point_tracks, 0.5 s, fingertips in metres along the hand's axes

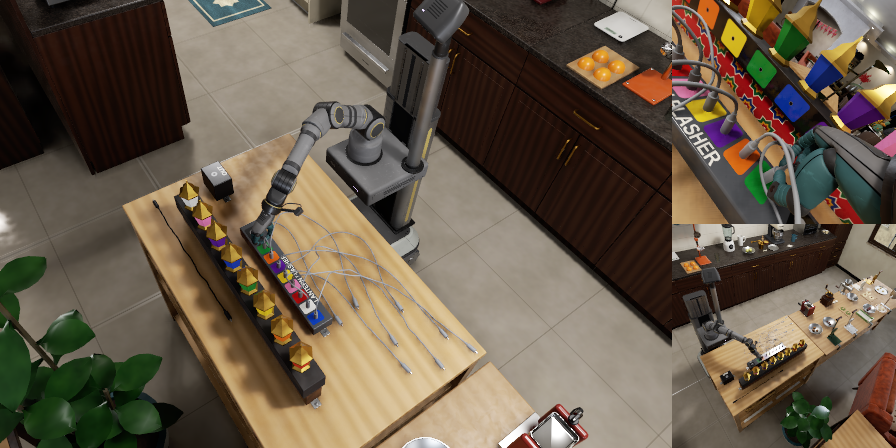R -230 58 1660, -4 66 75, -71 51 -48, 0, tips 15 30 91, 16 46 92, 5 37 62. Base. Camera 1444, 5 -60 -80
0: (259.6, 216.0, 1.569)
1: (264.8, 239.6, 1.665)
2: (259.8, 242.9, 1.655)
3 thumb: (0.015, 0.030, 0.091)
4 index: (0.016, 0.046, 0.092)
5 middle: (0.005, 0.037, 0.062)
base: (0.000, 0.000, 0.000)

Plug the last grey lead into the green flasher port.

0: (259.9, 217.1, 1.574)
1: (265.0, 240.6, 1.669)
2: (260.0, 244.0, 1.659)
3 thumb: (0.015, 0.034, 0.088)
4 index: (0.017, 0.041, 0.090)
5 middle: (0.006, 0.037, 0.055)
